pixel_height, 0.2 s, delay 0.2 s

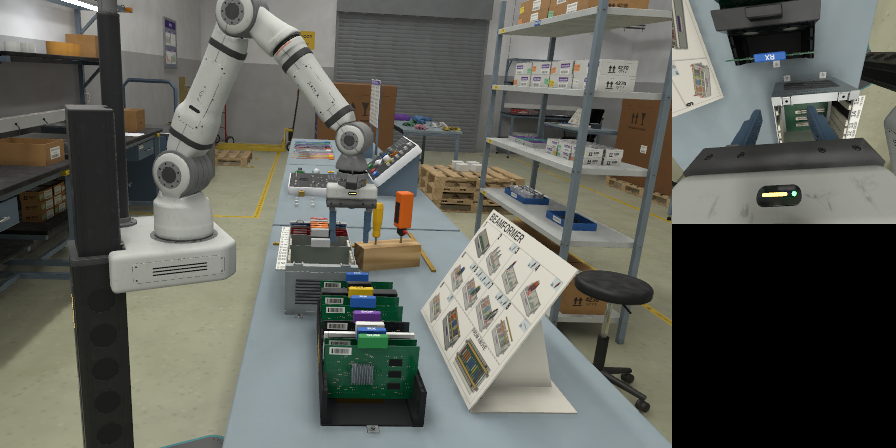R 47 354 1232, 0 100 1, -100 0 -5, 64. Base. Camera 549, 1 26 97, 100 -5 0

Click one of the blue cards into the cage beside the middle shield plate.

R357255172499500500500 B500500500
